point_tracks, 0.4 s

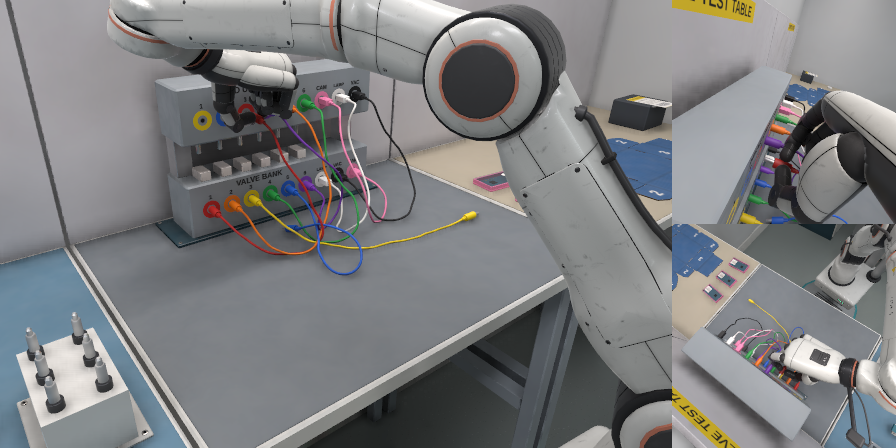R -129 -171 894, -1 59 81, 80 -48 36, 0, tips 24 52 154, 26 79 157, 9 63 90, -14 61 81, -31 59 73. Base. Camera 1312, 1 -89 -45
0: (249.5, 60.5, 0.797)
1: (253.1, 123.1, 0.890)
2: (263.2, 118.1, 0.898)
3: (0.024, 0.052, 0.154)
4: (0.026, 0.079, 0.157)
5: (0.009, 0.063, 0.090)
6: (-0.014, 0.061, 0.081)
7: (-0.031, 0.059, 0.073)
base: (0.000, 0.000, 0.000)

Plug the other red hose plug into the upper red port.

0: (246.1, 56.9, 0.805)
1: (250.9, 121.4, 0.895)
2: (260.9, 116.4, 0.903)
3: (0.024, 0.056, 0.152)
4: (0.027, 0.075, 0.155)
6: (-0.015, 0.062, 0.080)
